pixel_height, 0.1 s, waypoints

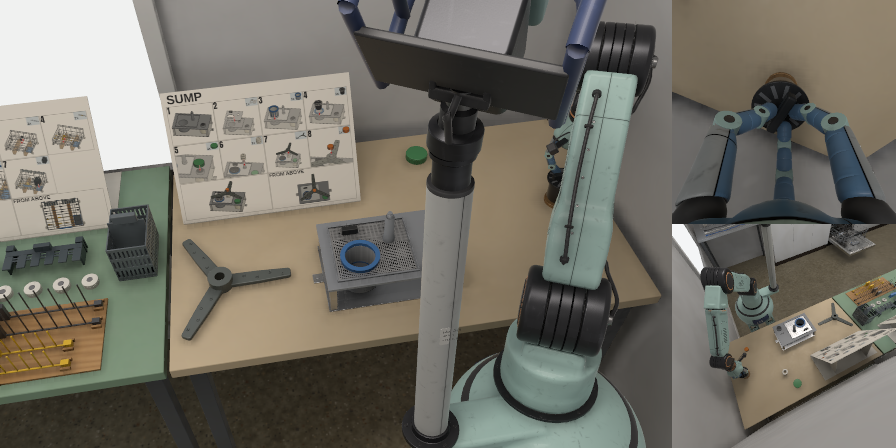R 499 977 1047, -1 100 -1, -16 0 99, 16, tips 0 -18 148, 12 8 147, -13 8 147. Base. Camera 1066, -2 74 68, 100 2 0

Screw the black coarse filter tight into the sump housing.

R564170089500500501484t500526485i474484479m527484479 B500500500
